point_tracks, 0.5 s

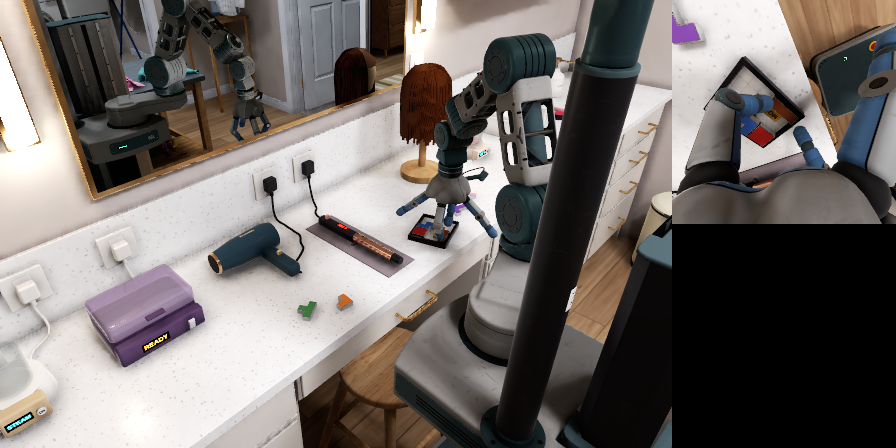R 284 8 1304, 3 84 55, -47 50 -73, 46, tips 0 -32 157, 124 0 138, 0 33 157, -124 0 138. Base. Camera 774, -4 -84 -54
0: (447.4, 186.0, 1.239)
1: (447.2, 220.0, 1.328)
2: (439.4, 232.7, 1.280)
3: (0.000, -0.032, 0.157)
4: (0.124, 0.000, 0.138)
5: (0.000, 0.033, 0.157)
6: (-0.124, 0.000, 0.138)
base: (0.000, 0.000, 0.000)

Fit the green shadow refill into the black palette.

0: (438.3, 194.3, 1.175)
1: (439.4, 231.4, 1.257)
2: (429.4, 241.0, 1.224)
3: (0.000, -0.025, 0.158)
4: (0.123, 0.000, 0.138)
5: (0.000, 0.027, 0.157)
